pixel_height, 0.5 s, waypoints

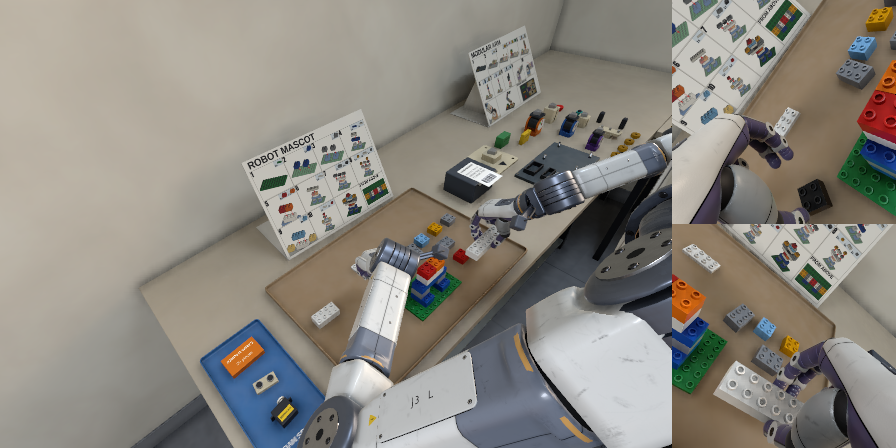R 321 674 639, 0 100 0, -65 0 76, 25, tips 15 27 124, 24 67 125, 6 67 125, -10 41 57, -21 40 52. L 53 696 536, 0 100 0, 24 0 -97, 48, tips 15 -15 124, 24 -78 125, 6 -78 125, -10 -40 66, -21 -39 59. Base. Camera 784, -5 68 73, 100 8 0

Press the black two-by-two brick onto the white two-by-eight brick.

R447244150499502500485t505540481i497477492m499480491r499502499l500502498 L377293051500509499499t500501500i500500500m500499500r500500499l500499500 B500499500
